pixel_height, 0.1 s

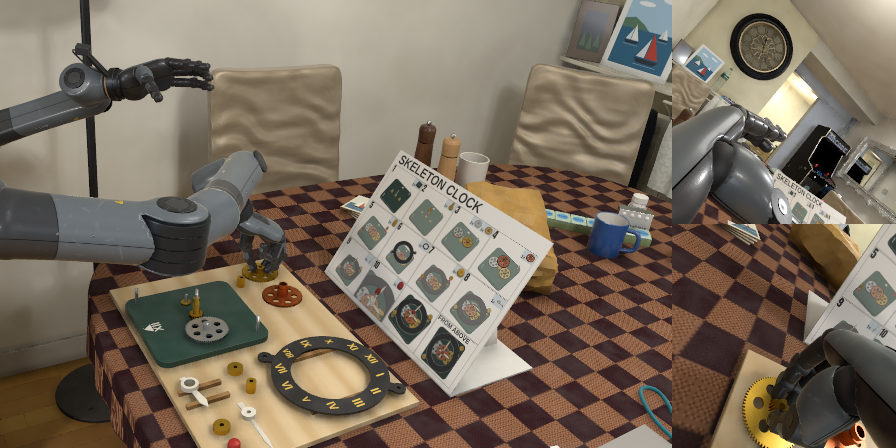R -76 705 1209, -2 100 3, 94 1 35, 9, tips 17 34 123, 25 59 125, 6 60 124, -13 42 56. L -257 378 1305, 76 3 -65, -63 30 -72, 96, tips 17 13 122, 29 -106 123, 6 -107 125, -18 -107 121. Base. Camera 736, 5 44 90, 99 -11 0

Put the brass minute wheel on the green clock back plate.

R259262035500500500491t501509497i500495498m500497499r500500500 L181083358 B500500500
